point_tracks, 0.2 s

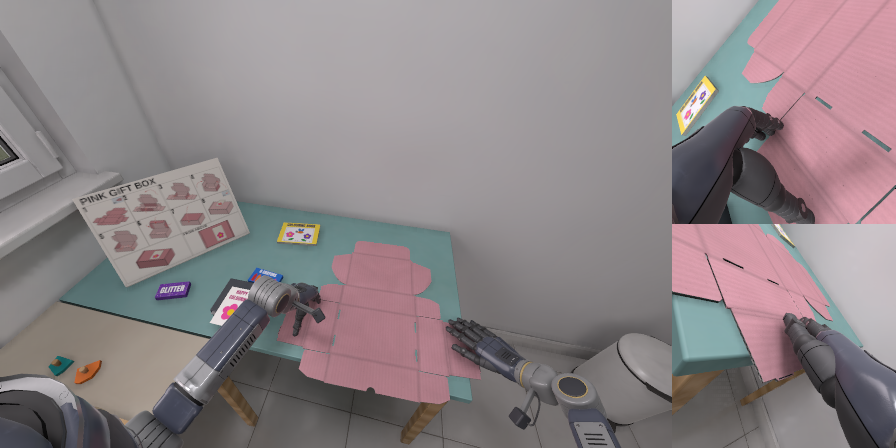R 372 369 715, -5 56 83, -53 -72 45, 30, tips 55 104 74, 27 144 97, 4 153 101, -18 145 97, -40 121 88. L -83 260 758, -4 80 60, -43 53 -73, 96, tips 15 12 123, 21 -106 124, 4 -107 125, -13 -107 122, -28 -104 102. Base. Camera 1447, 0 -75 -66
0: (497.7, 353.4, 0.616)
1: (480.1, 369.0, 0.704)
2: (466.0, 351.3, 0.727)
3: (0.055, 0.104, 0.074)
4: (0.027, 0.144, 0.097)
5: (0.004, 0.153, 0.101)
6: (-0.018, 0.145, 0.097)
7: (-0.040, 0.121, 0.088)
10: (304.6, 286.4, 0.686)
11: (294.9, 330.6, 0.716)
12: (315.8, 298.9, 0.801)
13: (0.015, 0.012, 0.123)
14: (0.021, -0.106, 0.124)
15: (0.004, -0.107, 0.125)
16: (-0.013, -0.107, 0.122)
17: (-0.028, -0.104, 0.102)
base: (0.000, 0.000, 0.000)

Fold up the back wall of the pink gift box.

0: (505.7, 363.2, 0.601)
1: (486.7, 377.8, 0.689)
2: (472.3, 359.5, 0.712)
3: (0.056, 0.104, 0.074)
4: (0.027, 0.143, 0.097)
5: (0.004, 0.153, 0.102)
7: (-0.039, 0.123, 0.085)
10: (307.6, 292.9, 0.673)
11: (297.4, 337.9, 0.702)
12: (318.5, 305.0, 0.787)
15: (0.004, -0.106, 0.125)
